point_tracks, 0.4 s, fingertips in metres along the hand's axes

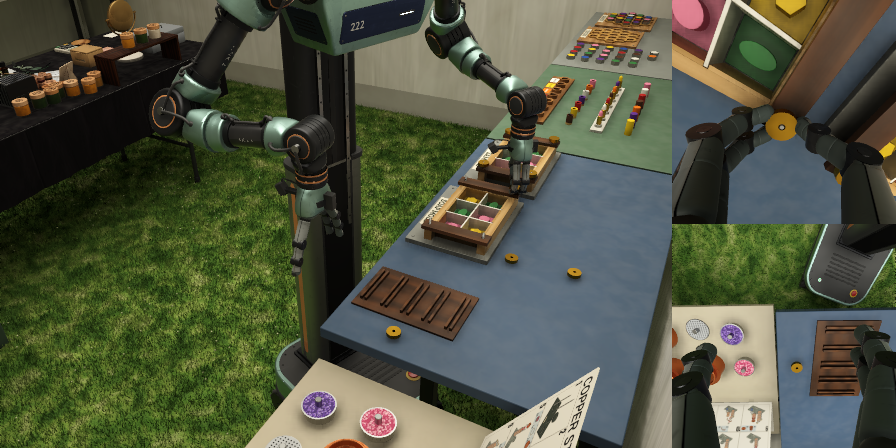R -39 46 1190, 4 83 55, 48 -50 72, 126, tips 0 -75 146, 12 74 147, -12 74 147. L 475 -100 1601, 4 84 55, 3 -55 84, 18, tips 0 18 144, 12 -17 145, -12 -17 146. Base. Camera 881, -4 -84 -55
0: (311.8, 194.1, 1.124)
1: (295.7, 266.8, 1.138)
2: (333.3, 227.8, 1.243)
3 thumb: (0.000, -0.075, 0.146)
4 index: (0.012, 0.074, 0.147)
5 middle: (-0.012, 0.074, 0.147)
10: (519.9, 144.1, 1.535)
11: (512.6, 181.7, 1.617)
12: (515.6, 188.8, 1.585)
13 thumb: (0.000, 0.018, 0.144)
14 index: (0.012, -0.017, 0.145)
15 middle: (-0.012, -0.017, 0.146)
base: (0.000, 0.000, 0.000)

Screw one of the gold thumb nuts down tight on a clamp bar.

0: (311.6, 194.2, 1.124)
1: (295.5, 267.0, 1.138)
2: (333.1, 228.0, 1.243)
10: (520.5, 143.9, 1.534)
11: (517.5, 183.7, 1.604)
12: (511.7, 186.5, 1.594)
13 thumb: (0.000, -0.009, 0.130)
14 index: (0.012, 0.003, 0.137)
15 middle: (-0.012, 0.004, 0.137)
